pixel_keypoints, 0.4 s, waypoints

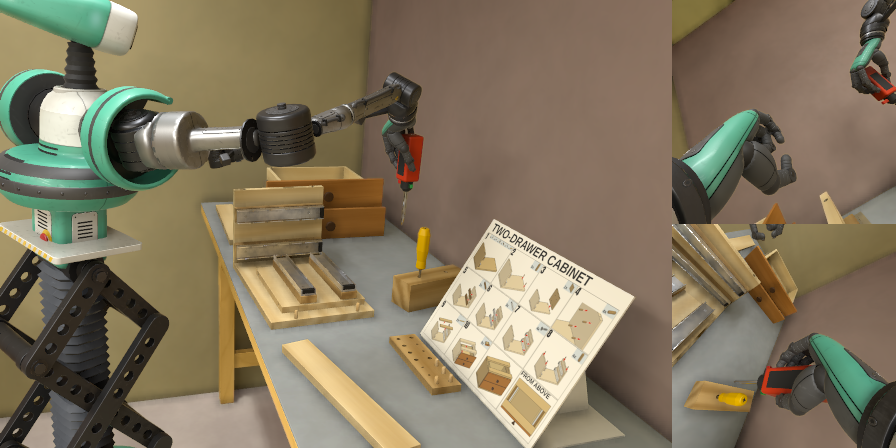R 154 -139 1483, 30 87 40, -25 -34 91, 35, tips 3 16 123, 23 63 124, 5 68 124, -12 71 122, -28 66 110. L -103 -199 1718, 90 39 21, -44 87 24, 10, tips 17 -29 106, 18 -65 108, 7 -44 74, -10 -40 66, -21 -39 60. Base. Camera 646, 5 -95 -30

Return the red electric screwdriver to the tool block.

R583318468600396470595390462t504547483i498480492m500488496r500494499l502498500 L421362500458399501463380499t500501500i500500500m500500500r500500500l500500499 B500500500
